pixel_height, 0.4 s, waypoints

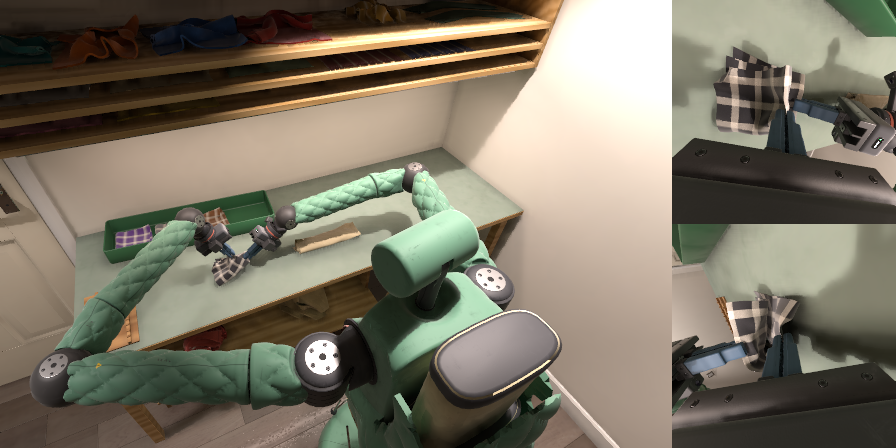R -282 1006 905, -70 63 -34, 57 77 28, 2. L -333 962 879, 42 89 21, 80 -46 39, 2. Base. Camera 1045, 3 68 74, 100 -4 0

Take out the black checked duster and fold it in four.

R251257022499500501498 L234252075498500504498 B500500500
